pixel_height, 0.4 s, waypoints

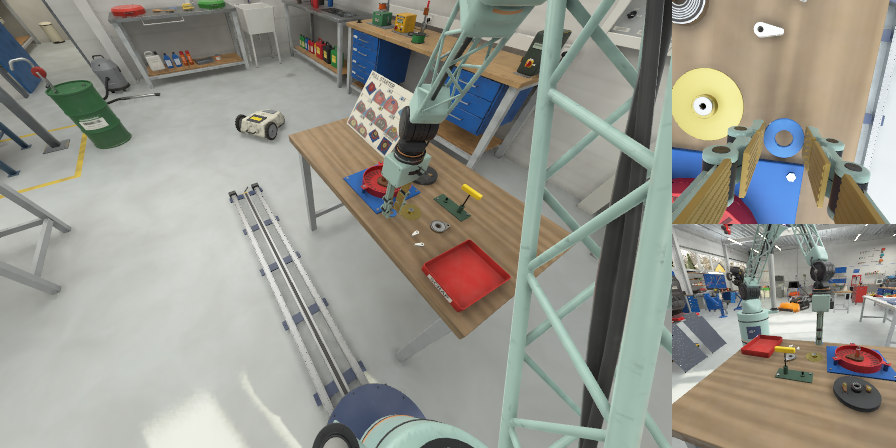R 217 638 582, 0 100 1, -86 0 -51, 42. Base. Camera 697, 0 78 62, 100 0 0

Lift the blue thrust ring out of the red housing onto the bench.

R391217027498500500491 B500500500
